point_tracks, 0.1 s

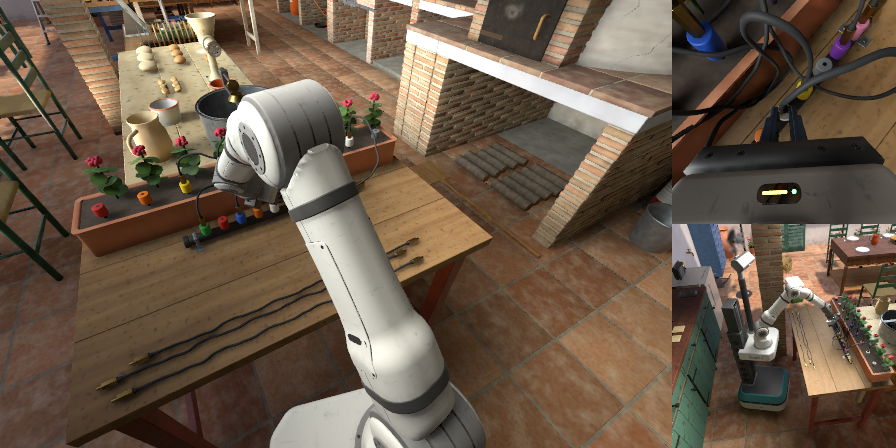R -187 -70 875, 18 17 97, 95 22 -21, 13. Base. Camera 1447, 0 -71 -71
0: (251.9, 187.1, 0.759)
1: (265.1, 197.7, 0.879)
2: (275.4, 200.0, 0.872)
base: (0.000, 0.000, 0.000)

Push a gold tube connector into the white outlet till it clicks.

0: (260.0, 191.9, 0.771)
1: (268.7, 203.1, 0.889)
2: (275.5, 203.5, 0.888)
base: (0.000, 0.000, -0.001)
